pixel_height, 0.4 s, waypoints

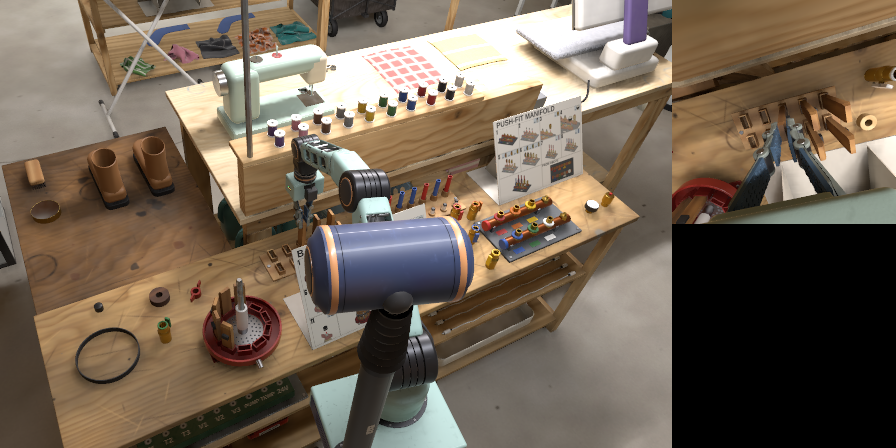R 1 1245 1189, 0 100 0, 88 0 48, 11. Base. Camera 1378, 6 72 69, 100 -8 0

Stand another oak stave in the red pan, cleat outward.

R295220193500485500489 B500500500
